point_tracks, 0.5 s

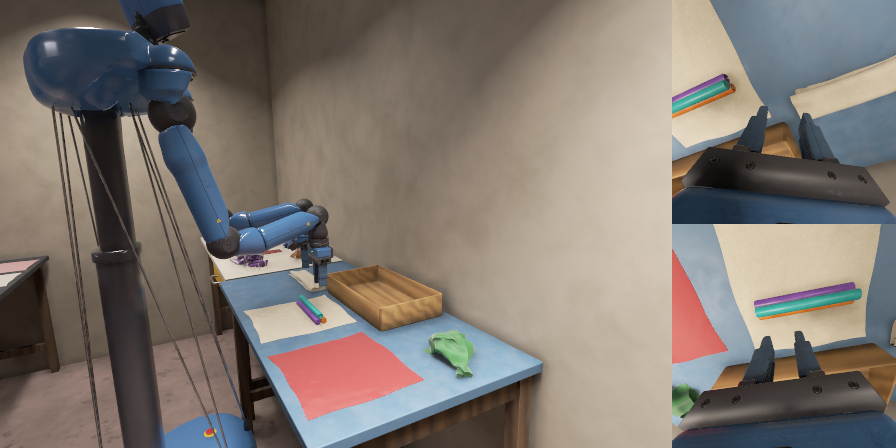R -53 194 1286, 4 98 17, -41 -14 90, 30. L -116 157 1521, 4 98 17, 14 -18 97, 45. Base. Camera 541, -4 -98 -17
0: (317.8, 245.7, 1.265)
1: (322.3, 282.0, 1.263)
2: (316.8, 278.0, 1.308)
10: (304.6, 232.7, 1.501)
11: (307.9, 259.7, 1.553)
12: (304.4, 264.1, 1.490)
base: (0.000, 0.000, 0.000)

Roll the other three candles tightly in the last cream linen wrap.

0: (317.7, 245.6, 1.266)
1: (322.2, 281.9, 1.264)
2: (316.7, 277.8, 1.309)
10: (304.5, 232.7, 1.502)
11: (307.8, 259.6, 1.554)
12: (304.3, 264.0, 1.491)
base: (0.009, -0.069, 0.002)
